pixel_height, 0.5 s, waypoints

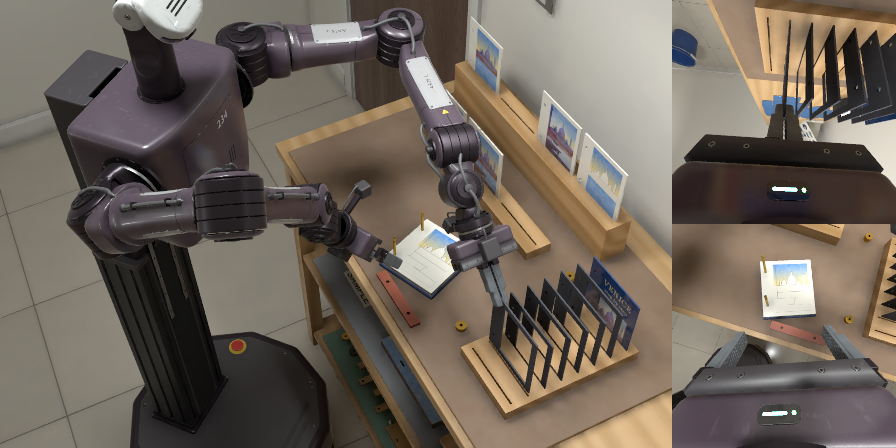R -11 1345 1138, 44 83 35, 72 -9 -68, 110. L 212 1313 984, 30 71 -64, 91 0 42, 2. Base. Camera 1498, -4 74 67, 100 6 0

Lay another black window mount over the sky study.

R372248153 L484267205481493526498 B500500500
